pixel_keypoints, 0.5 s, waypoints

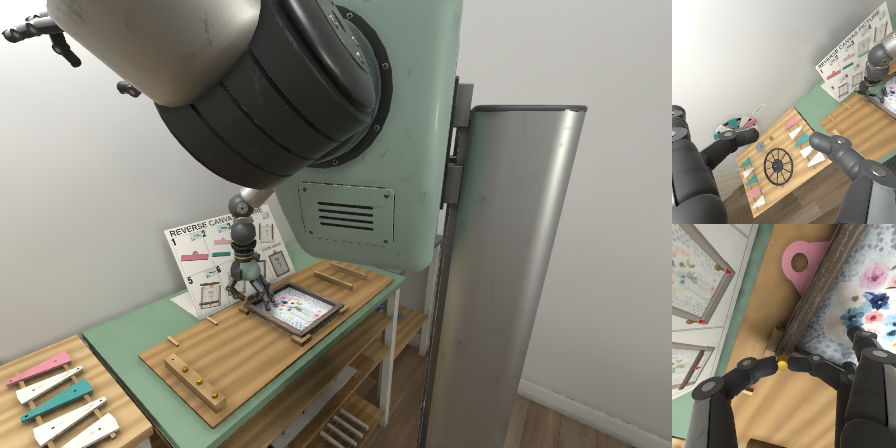R -286 246 1027, -3 95 31, 99 7 -11, 8, tips 0 -15 129, 23 77 145, 0 10 130, -23 77 145. L -380 -236 513, -55 44 71, 82 44 37, 53, tips 0 36 132, 23 -103 129, 0 -34 134, -23 -102 129. Base. Camera 611, 2 -95 -32

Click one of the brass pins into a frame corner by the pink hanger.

R409565501409615501414616502t500516490i500503499m500476483r500503499 L267178499290300501237256497t500500500i500501501m500500500r500500500 B500500500
